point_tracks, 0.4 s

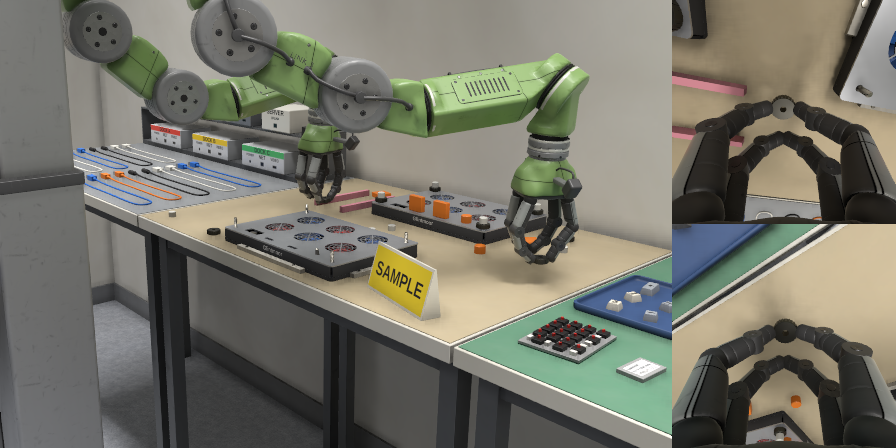R 310 40 1138, -2 94 33, -97 6 -24, 18, tips 19 -15 146, 18 19 146, -18 4 146, -18 -5 145. L -37 -62 1525, -7 95 31, -63 20 -75, 19, tips 18 16 146, 18 -19 145, -18 -5 146, -18 5 146. Base. Camera 382, 1 -97 -26
0: (544.0, 174.3, 1.098)
1: (546.1, 248.3, 1.142)
2: (523.8, 249.9, 1.133)
3: (0.019, -0.015, 0.146)
4: (0.018, 0.019, 0.146)
5: (-0.018, 0.004, 0.146)
6: (-0.018, -0.005, 0.145)
10: (320.5, 136.2, 1.488)
11: (310.9, 194.7, 1.510)
12: (323.0, 191.5, 1.539)
13: (0.018, 0.016, 0.146)
14: (0.018, -0.019, 0.145)
15: (-0.018, -0.005, 0.146)
16: (-0.018, 0.005, 0.146)
base: (0.000, 0.000, 0.000)

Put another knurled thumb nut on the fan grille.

0: (483.7, 138.8, 1.137)
1: (481.7, 211.6, 1.181)
2: (470.4, 213.4, 1.169)
3: (0.019, 0.006, 0.135)
4: (0.018, -0.013, 0.130)
5: (-0.018, -0.025, 0.126)
6: (-0.018, 0.023, 0.127)
10: (307.3, 107.9, 1.419)
11: (299.9, 169.0, 1.448)
12: (308.5, 167.4, 1.465)
13: (0.018, -0.005, 0.136)
14: (0.018, 0.012, 0.131)
15: (-0.018, 0.023, 0.127)
16: (-0.018, -0.025, 0.126)
